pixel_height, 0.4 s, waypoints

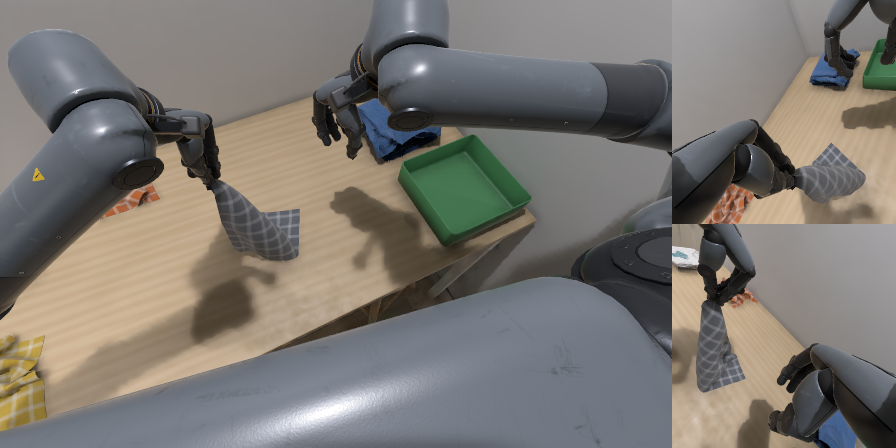R 7 386 348, 7 99 -16, -62 16 77, 35, tips 16 21 123, 26 73 125, 6 72 124, -15 72 121. L -201 395 296, 2 98 -19, -6 -19 -98, 0, tips 14 -38 124, 24 -51 125, 6 -51 125, -13 -48 121. Base. Camera 662, 0 89 46, 100 0 0

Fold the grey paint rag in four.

R325157257505519499499t501500501i500499499m500500500r500499500 L196169238503515503500t507468486i498518492m500510495r500500500
